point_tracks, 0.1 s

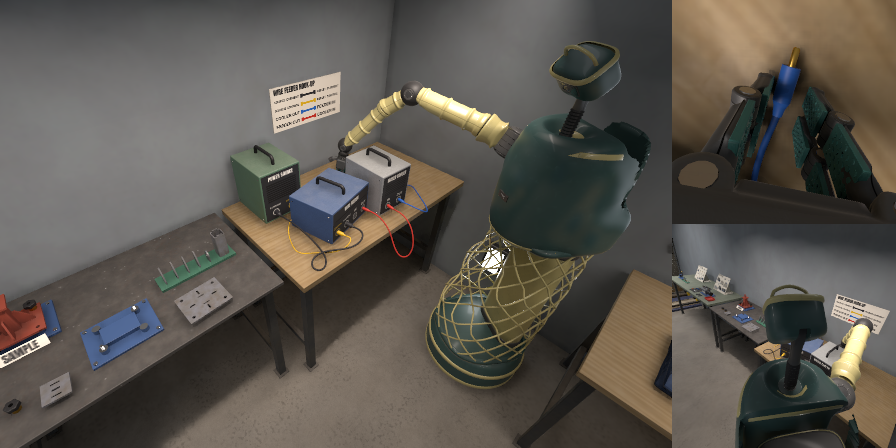R 22 -291 2066, -14 73 66, 31 -61 73, 30. Base. Camera 1124, 1 -77 -64
0: (341.3, 160.6, 1.987)
1: (337.2, 178.9, 2.048)
2: (339.6, 174.9, 2.085)
base: (0.000, 0.000, 0.000)

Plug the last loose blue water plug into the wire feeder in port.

0: (341.3, 160.9, 1.987)
1: (337.2, 179.2, 2.049)
2: (339.6, 175.3, 2.085)
